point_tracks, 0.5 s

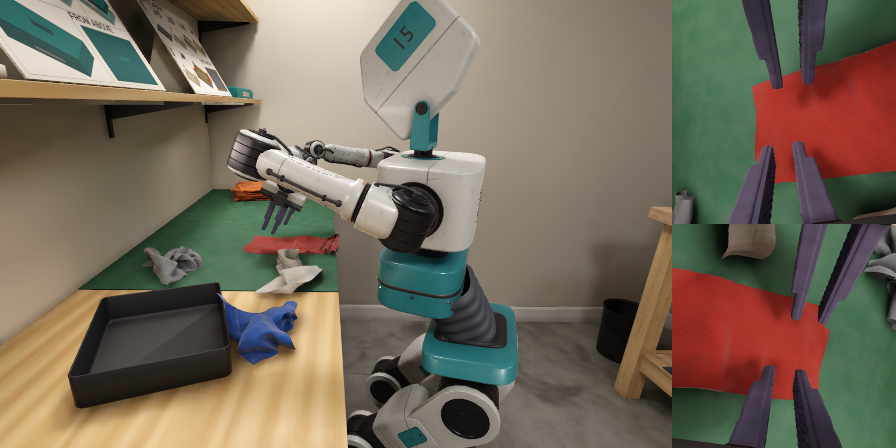R -180 -15 1232, -42 91 -6, -90 -42 -10, 20. L -206 11 1152, -40 71 57, 90 43 10, 20. Base. Camera 443, 2 -95 -31
0: (296.2, 185.9, 1.239)
1: (286.4, 220.9, 1.234)
2: (275.3, 215.8, 1.230)
10: (281.0, 197.4, 1.083)
11: (274.6, 229.2, 1.154)
12: (262.9, 223.7, 1.150)
base: (0.000, 0.000, 0.000)

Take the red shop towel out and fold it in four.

0: (274.8, 190.1, 1.243)
1: (264.9, 225.0, 1.237)
2: (253.7, 219.8, 1.233)
10: (255.6, 202.6, 1.090)
11: (251.5, 232.9, 1.165)
12: (239.8, 227.7, 1.161)
